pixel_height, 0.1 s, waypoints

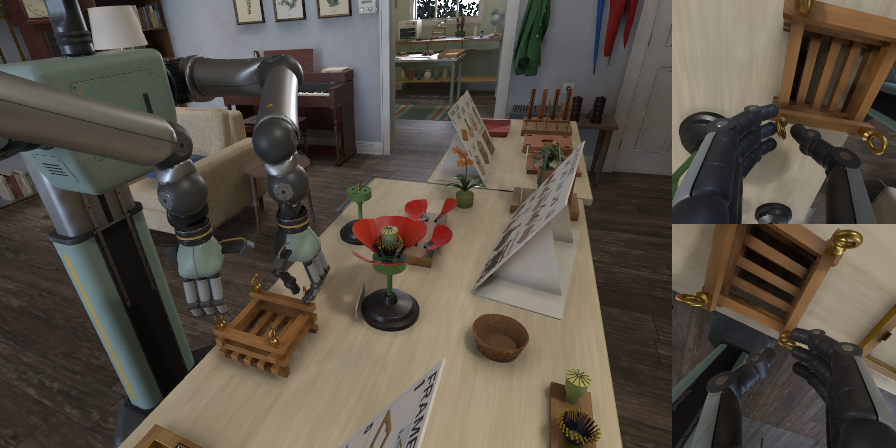R -267 471 583, 0 100 0, 12 0 -99, 16, tips 0 -18 145, 23 17 146, 0 16 147, -23 16 146. L -105 493 642, 0 100 0, -95 0 32, 14, tips 0 17 145, 23 -15 146, 0 -16 147, -23 -15 146. Base. Camera 607, -3 48 88, 100 7 0

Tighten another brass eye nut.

R215306126500448500501t500501500i500500500m500499500r500499500 L302290109500491499498t500496500i500504500m500498500r500504500 B500500500
